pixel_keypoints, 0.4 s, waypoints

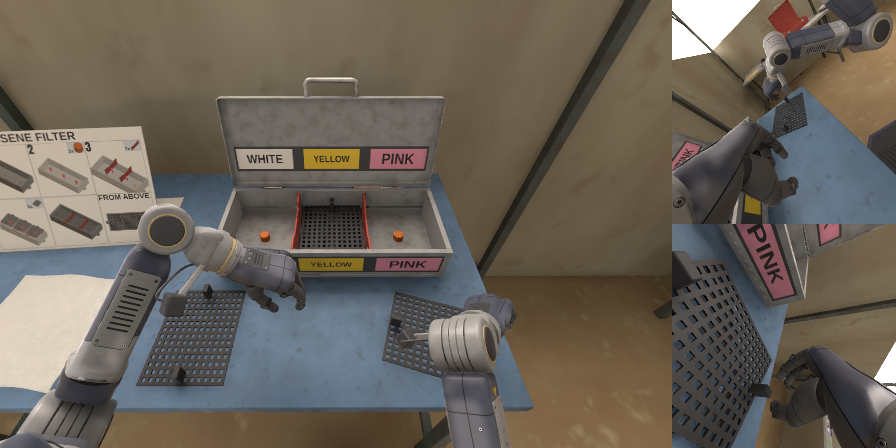R 299 214 573, 57 65 50, 26 -72 65, 29, tips 15 25 125, 23 70 126, 6 68 126, -10 40 66, -22 39 59. L -90 147 537, 16 70 70, -99 12 11, 18, tips 15 -24 124, 16 -69 126, 6 -44 74, -10 -40 66, -22 -39 60. Base. Head 0 45. Camera 616, 0 -71 -71

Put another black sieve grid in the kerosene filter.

R628624528651686531649657519t500502500i500496500m500497500r500500501l501500501 L428560500438621501462619500i500501500m500500500r500500500l501499500 B500500500
